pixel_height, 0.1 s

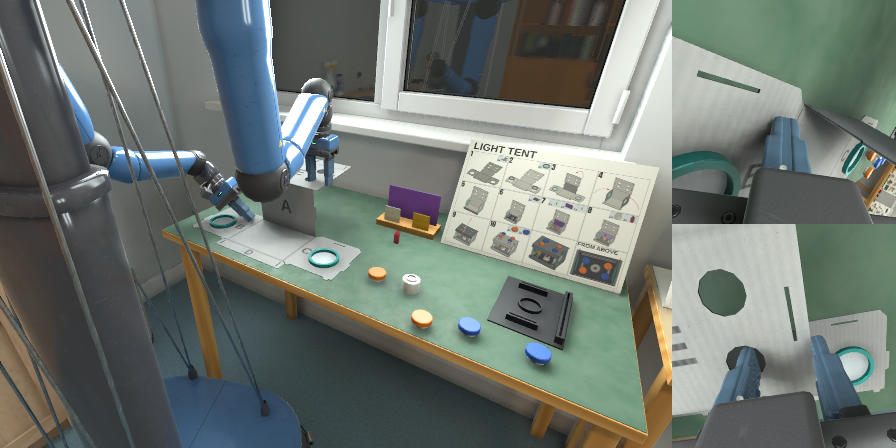R -37 362 957, 3 100 6, 85 0 -53, 46. L -258 512 1013, 69 71 -14, 69 -71 -15, 0. Base. Camera 528, 1 47 88, 100 -2 0

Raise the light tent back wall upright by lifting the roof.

R314182161499499499460 L249216015500500500501 B500500500
